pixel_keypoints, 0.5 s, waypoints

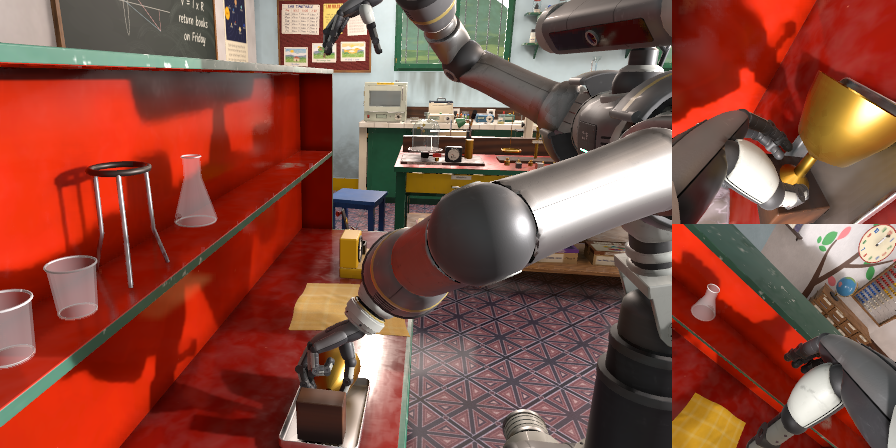R 33 -341 973, 0 96 28, -99 -5 16, 81, tips 13 -10 103, 18 89 104, 3 90 105, -11 90 102, -24 88 86. L -14 255 783, -6 100 -1, 99 5 -16, 37, tips 13 -14 105, 20 -64 106, 5 -63 105, -9 -34 56, -18 -33 50. Camera 1291, 0 -96 -28

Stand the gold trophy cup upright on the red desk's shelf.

R517142500 L494652512501766514479762510t500489499i500510499m500507499r501501501l500500500
